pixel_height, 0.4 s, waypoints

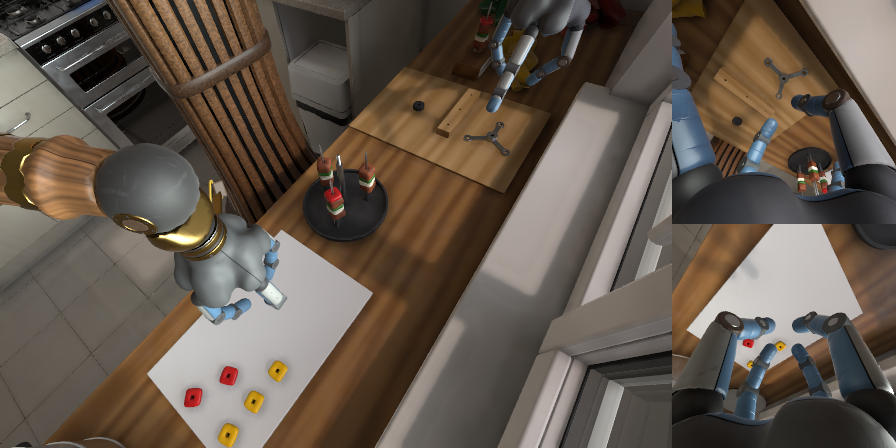R -194 489 171, 0 100 0, 84 0 -54, 42, tips 0 -31 179, 30 0 179, 0 31 179, -30 0 179. L 344 439 609, 0 100 0, 80 0 -60, 36, tips 0 28 179, 146 0 157, 0 -28 179, -146 0 157. Camera 637, -10 86 51, 99 11 0

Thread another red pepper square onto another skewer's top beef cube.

R211368092500466500501t500500500i500500500m500500500r500500500 L518072199500500500499t500500500i500500500m500500500r500500500
